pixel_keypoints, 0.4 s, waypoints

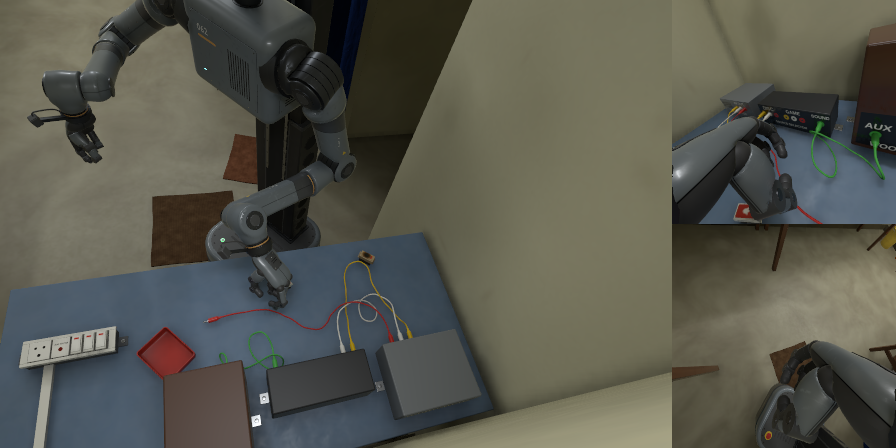R -645 -166 1046, 26 81 52, -68 -23 70, 6, tips 17 30 108, 25 62 109, 6 44 75, -13 40 67. L -175 191 980, -30 76 57, -88 -45 14, 10, tips 17 -27 108, 26 -65 109, 6 -43 75, -13 -40 67. Base. Camera 1049, 15 -53 -83

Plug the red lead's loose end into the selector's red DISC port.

R233343500262407503260406497t500500500i500500500m500500500r500500500 L402601535384623546392640543t500500500i500500500m500500500r500500500 B500500500
